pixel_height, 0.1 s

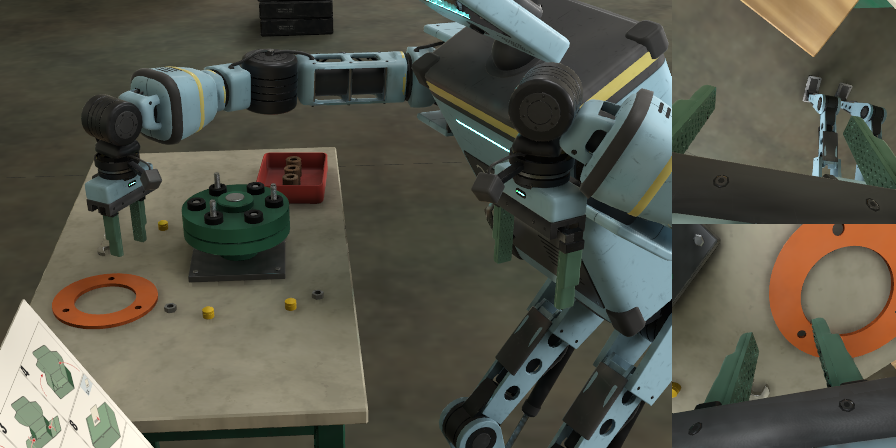R -350 739 1459, 1 100 0, -49 1 -87, 47. L 216 567 1020, 0 100 0, -43 0 90, 110. Base. Camera 817, -1 44 90, 100 2 0

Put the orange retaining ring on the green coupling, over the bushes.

R126248064501495501500 L531272250
